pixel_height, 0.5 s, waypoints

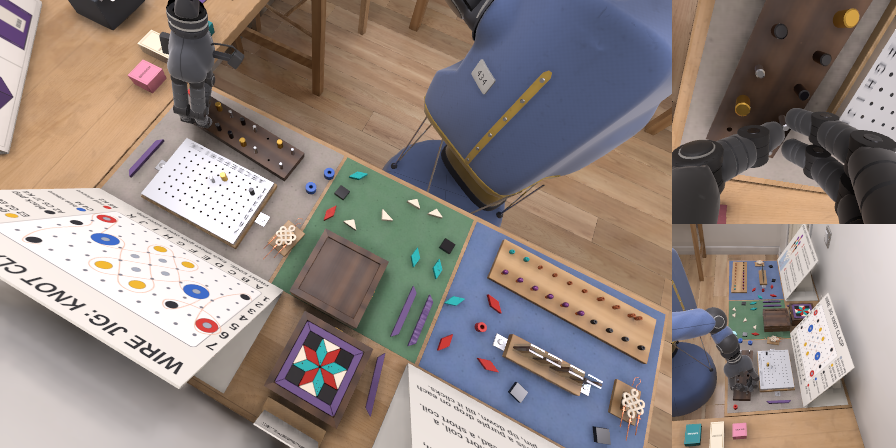R -243 591 449, -18 97 -18, -12 -20 -97, 0, tips 0 -11 177, 15 11 179, -15 9 178. Base. Camera 634, 6 94 34, 100 -6 0

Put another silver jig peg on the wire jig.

R184117076500508500500t500504499i500497498m500498499 B500500500
